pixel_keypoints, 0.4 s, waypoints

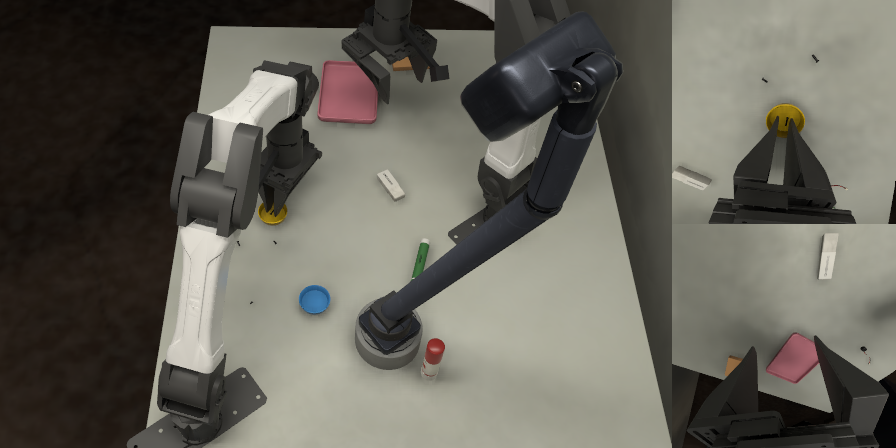R 115 -232 1291, -2 54 84, -77 53 -35, 75. L -106 -26 1275, -2 60 80, -85 -43 30, 14. Camera 1069, 0 -56 -83

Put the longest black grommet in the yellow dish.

R573216500 L431366465425432470448449468
